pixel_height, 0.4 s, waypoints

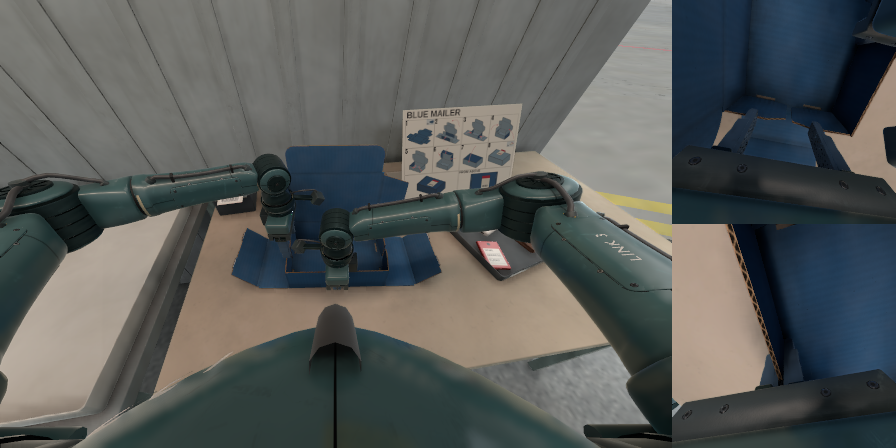R 2 518 281, 0 100 1, -2 -1 100, 3. L -123 455 367, 0 100 2, 0 2 -100, 68. Base. Head 0 47. Camera 539, 0 73 68, 100 0 0

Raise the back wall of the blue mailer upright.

R335283018498501500515 L289244068498500500502 B500500500
